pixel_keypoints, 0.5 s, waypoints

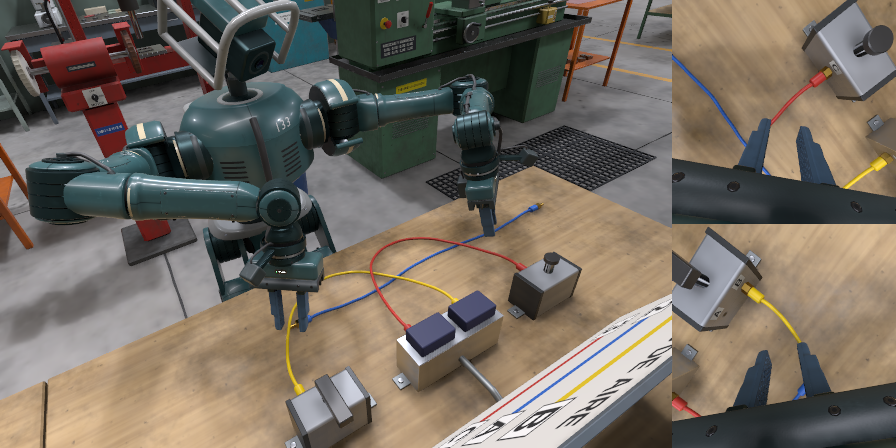R -74 162 675, 4 93 37, -98 -3 20, 30. L 313 2 827, 32 81 49, -36 58 -73, 30. Base. Camera 632, -9 -80 -59

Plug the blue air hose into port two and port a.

R467527576472624568455604595 L683391611693465619680448618 B500500500
